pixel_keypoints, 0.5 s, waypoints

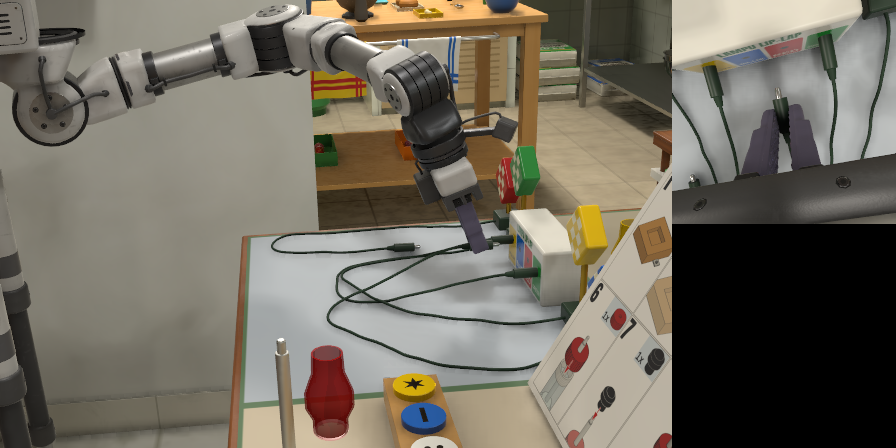R 184 21 1130, 39 86 34, 6 34 -94, 11. Camera 496, -5 -93 -35

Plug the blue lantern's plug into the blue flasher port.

R622414528651526522654534532
